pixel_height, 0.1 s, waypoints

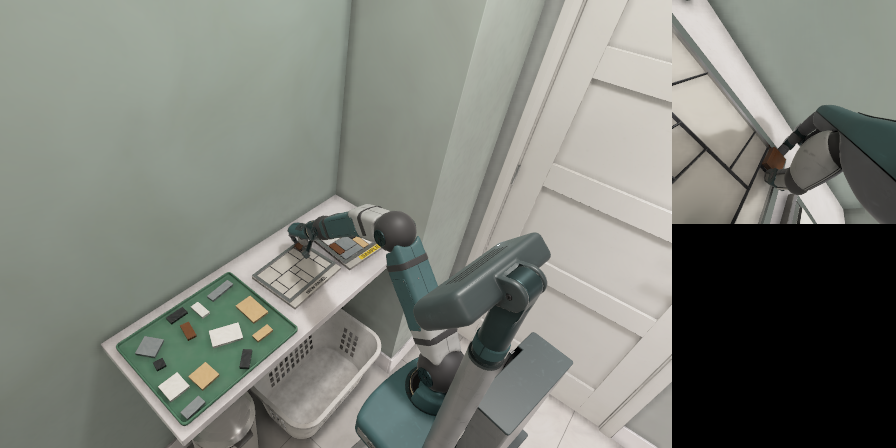R -55 1075 1121, 8 96 28, -77 -12 63, 12, tips 15 28 125, 15 67 125, 7 44 67. Base. Camera 1109, 4 65 76, 100 -7 0

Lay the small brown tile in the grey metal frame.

R299242044500500500506t500494500i500506500m500500500 B500500500
